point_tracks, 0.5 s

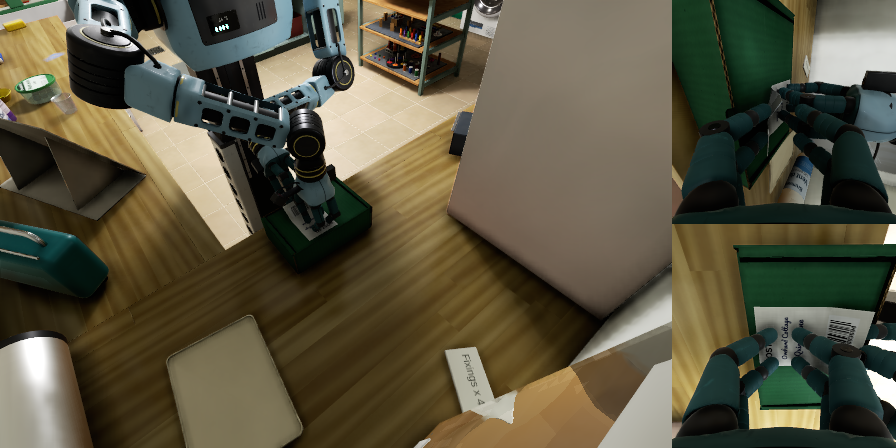R -40 -13 761, 6 65 76, -61 -58 54, 14, tips 19 -14 131, 19 16 132, -19 16 131, -19 -14 131. L -87 -67 783, 57 80 -18, 20 -35 -92, 23, tips 19 19 130, 19 -21 131, -19 -26 132, -19 19 131. Base. Camera 656, -6 -65 -76
0: (311.0, 177.1, 0.670)
1: (321.7, 221.8, 0.752)
2: (312.9, 213.1, 0.770)
3: (0.019, -0.014, 0.131)
4: (0.019, 0.016, 0.132)
5: (-0.019, 0.016, 0.131)
6: (-0.019, -0.014, 0.131)
10: (268.9, 153.8, 0.805)
11: (298.0, 189.8, 0.764)
12: (296.2, 197.8, 0.803)
13: (0.019, 0.019, 0.130)
14: (0.019, -0.021, 0.131)
15: (-0.019, -0.026, 0.132)
16: (-0.019, 0.019, 0.131)
base: (0.000, 0.000, 0.000)

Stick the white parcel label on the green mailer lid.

0: (310.7, 179.2, 0.675)
1: (322.0, 224.2, 0.755)
2: (311.8, 214.0, 0.777)
3: (0.019, -0.018, 0.132)
4: (0.019, 0.018, 0.132)
5: (-0.019, 0.017, 0.132)
6: (-0.019, -0.018, 0.133)
10: (265.6, 151.1, 0.813)
11: (294.3, 185.9, 0.769)
12: (292.5, 195.1, 0.814)
13: (0.018, 0.025, 0.132)
15: (-0.019, -0.019, 0.131)
16: (-0.019, 0.024, 0.132)
